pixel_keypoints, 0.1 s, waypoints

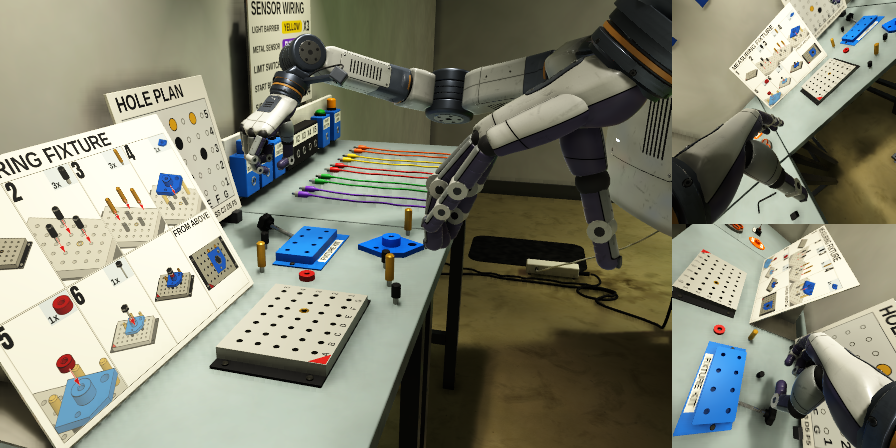R -114 -90 1103, 1 94 33, -63 26 -73, 13, tips 17 27 107, 17 67 108, 6 44 74, -10 40 66, -21 39 60. L 139 12 459, 0 94 33, 89 15 -43, 96, tips 15 12 123, 21 -106 124, 4 -106 125, -13 -107 122, -28 -104 102. Base. Camera 415, -1 -94 -33

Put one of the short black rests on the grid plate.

R434322500444420502429427498t500500500i500500500m500500500l500500500 L703274500770538500612504499 B512497523
